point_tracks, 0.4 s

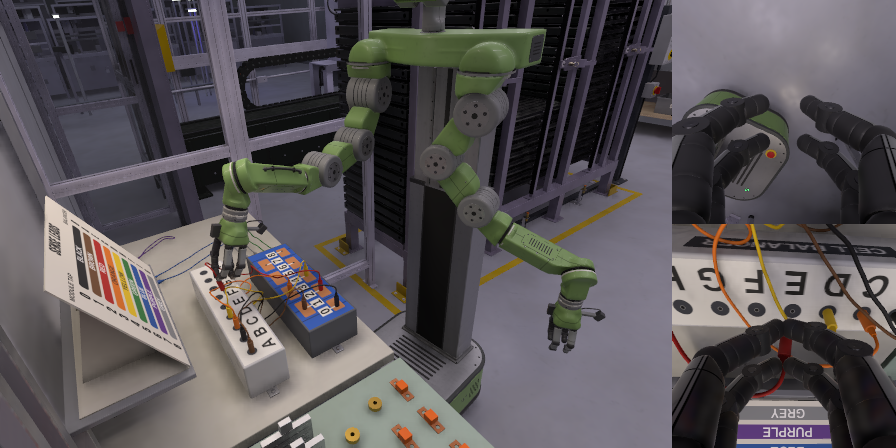R -279 126 999, -22 93 28, 61 36 -71, 0, tips 18 -6 147, 18 5 147, -18 7 147, -18 -9 147. L 659 351 1174, 6 87 48, -35 47 -81, 24, tips 18 20 146, 18 -20 147, -18 -20 147, -18 20 147. Base. Camera 1586, -6 -87 -49
0: (231.6, 228.7, 0.966)
1: (222.9, 271.2, 1.006)
2: (226.1, 274.7, 0.992)
3: (0.018, -0.006, 0.147)
4: (0.018, 0.005, 0.147)
5: (-0.018, 0.007, 0.147)
6: (-0.018, -0.009, 0.147)
10: (566.1, 310.6, 1.116)
11: (558.0, 346.9, 1.157)
12: (556.6, 336.4, 1.192)
13: (0.018, 0.020, 0.146)
14: (0.018, -0.020, 0.147)
15: (-0.018, -0.020, 0.147)
16: (-0.018, 0.020, 0.147)
base: (0.000, 0.000, 0.000)

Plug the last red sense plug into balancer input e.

0: (238.4, 232.7, 0.975)
1: (224.0, 276.4, 0.998)
2: (228.3, 279.6, 0.985)
3: (0.018, 0.004, 0.142)
4: (0.018, -0.008, 0.141)
5: (-0.018, -0.009, 0.140)
6: (-0.018, 0.006, 0.140)
10: (566.1, 310.5, 1.116)
11: (558.0, 346.9, 1.157)
12: (556.5, 336.4, 1.192)
16: (-0.018, 0.019, 0.147)
